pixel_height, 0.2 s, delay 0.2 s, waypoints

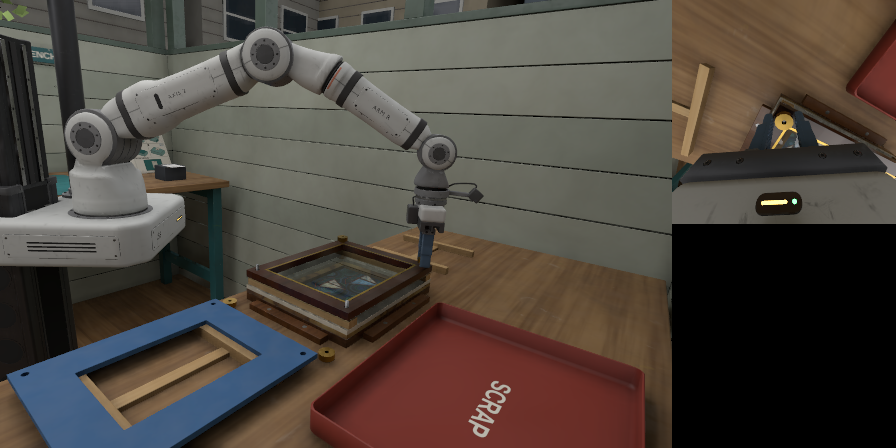R 203 272 776, 0 100 0, -9 0 -100, 31. Base. Camera 351, 1 26 97, 100 -5 0

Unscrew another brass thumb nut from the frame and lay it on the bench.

R423257079501614500500 B500500500
